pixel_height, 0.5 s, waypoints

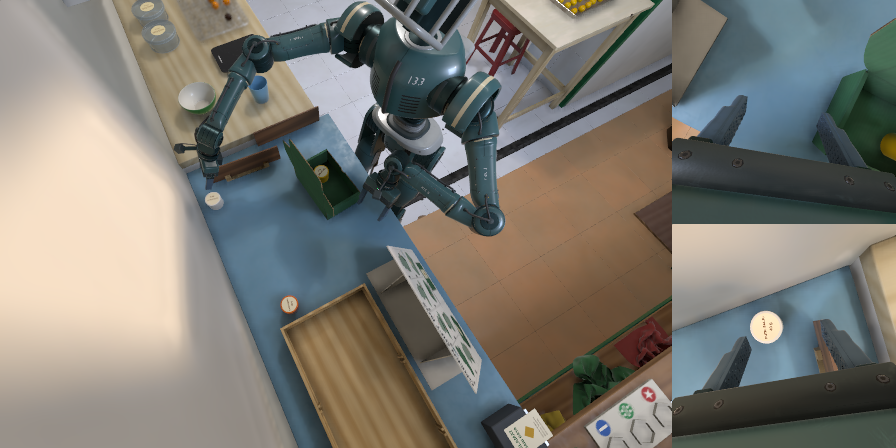R -466 984 582, -39 91 -12, -35 -3 93, 81. L 115 994 456, -30 90 -31, -73 0 69, 82. Base. Camera 1129, 0 93 37, 100 0 0

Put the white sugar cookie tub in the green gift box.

R205174146500500500500 L370208136500500500500 B523488530
